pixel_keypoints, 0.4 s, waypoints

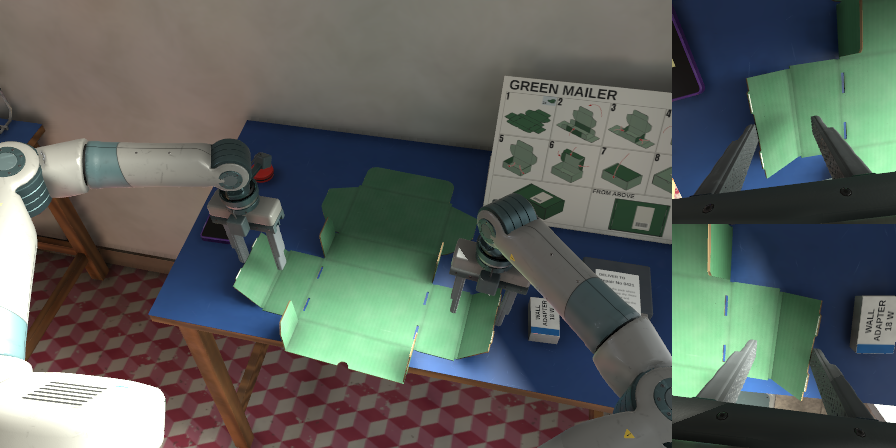R 258 158 1172, 0 63 78, 95 26 -20, 71. L -148 68 1282, 13 65 75, 94 16 -30, 71. Base. Camera 1080, -6 -64 -76

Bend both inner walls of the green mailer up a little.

R655557480615603482668626482 L403481476436550476398535479 B500499500
